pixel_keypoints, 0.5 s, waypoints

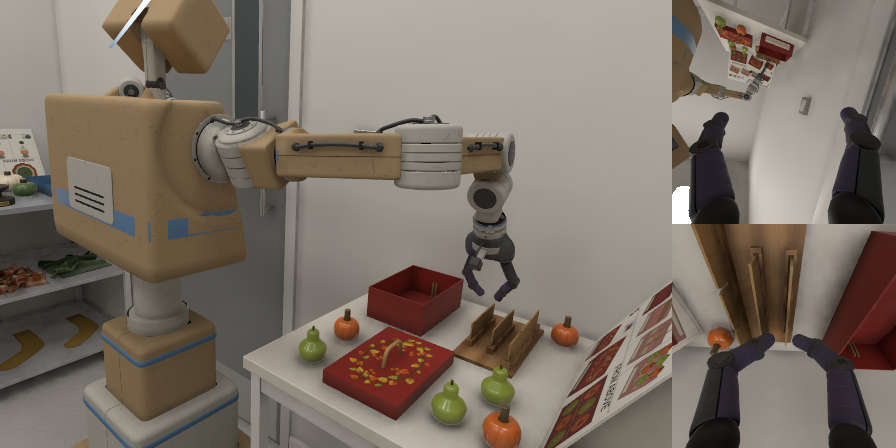R 313 139 909, 17 85 50, -79 -19 58, 20, tips 0 -19 146, 0 17 146. L -360 -270 1294, 82 48 -30, 32 4 95, 126, tips 0 75 146, 0 -74 147. Base. Camera 450, 5 -97 -25

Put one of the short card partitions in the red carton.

R648527502660604500637594504t500500501i500500500 L347335500390369500361351500 B500500500
